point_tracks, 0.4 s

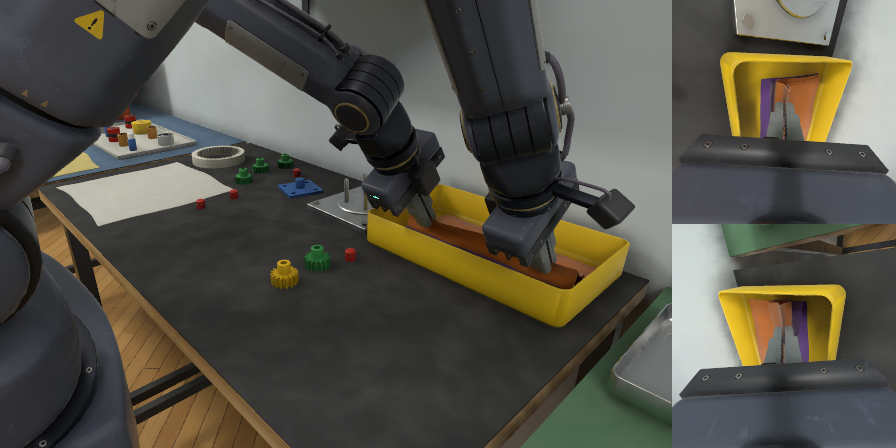R 248 42 576, 42 60 68, -62 74 -27, 2. L 129 -12 698, 42 60 68, 61 -74 28, 2. Base. Camera 1144, -1 -91 -41
0: (526.8, 193.6, 0.495)
1: (547.0, 251.0, 0.579)
2: (537.6, 265.3, 0.573)
10: (396.2, 157.3, 0.617)
11: (428.4, 209.3, 0.701)
12: (419.8, 220.6, 0.695)
base: (0.000, 0.000, 0.000)

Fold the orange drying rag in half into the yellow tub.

0: (523.2, 202.0, 0.494)
1: (543.5, 259.2, 0.578)
2: (532.9, 274.9, 0.571)
10: (393.1, 164.1, 0.617)
11: (424.8, 216.6, 0.700)
12: (416.4, 227.4, 0.694)
